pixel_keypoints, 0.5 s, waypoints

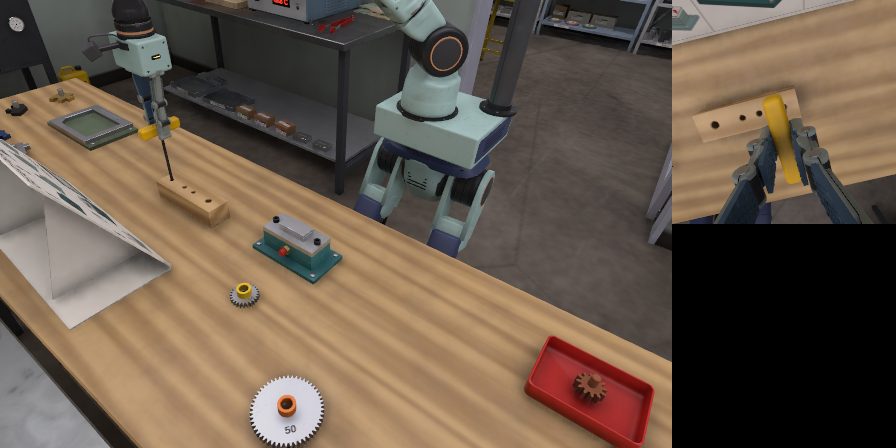R -365 -200 899, -3 78 63, -79 -40 46, 17. Base. Camera 596, 3 -78 -63

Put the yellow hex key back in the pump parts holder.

R311284516329371519322366511 B500500500
